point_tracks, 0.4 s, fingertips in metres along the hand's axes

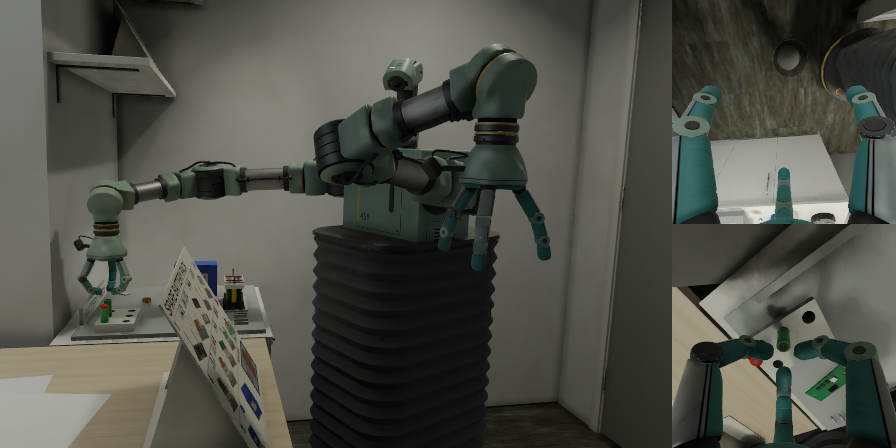R -571 174 1403, -3 99 14, 78 -6 63, 26, tips 0 -21 133, 18 10 133, -18 10 133. L 216 38 792, -3 99 13, -60 -12 79, 142, tips 0 82 147, 71 -41 147, -71 -41 147. Base. Camera 470, 3 -99 -13
0: (105.9, 245.1, 1.387)
1: (97.4, 293.6, 1.389)
2: (116.4, 291.0, 1.417)
3 thumb: (0.000, -0.021, 0.133)
4 index: (0.018, 0.010, 0.133)
5 middle: (-0.018, 0.010, 0.133)
10: (493.2, 164.6, 0.776)
11: (444.5, 241.2, 0.856)
12: (538.2, 260.0, 0.727)
13 thumb: (0.000, 0.082, 0.147)
14 index: (0.071, -0.041, 0.147)
15 middle: (-0.071, -0.041, 0.147)
base: (0.000, 0.000, 0.000)

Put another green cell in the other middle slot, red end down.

0: (106.5, 254.3, 1.391)
1: (98.0, 302.7, 1.393)
2: (117.2, 299.9, 1.422)
3 thumb: (0.000, -0.022, 0.133)
4 index: (0.019, 0.011, 0.133)
5 middle: (-0.019, 0.010, 0.133)
10: (493.3, 164.6, 0.776)
11: (444.6, 241.3, 0.856)
12: (538.3, 260.0, 0.727)
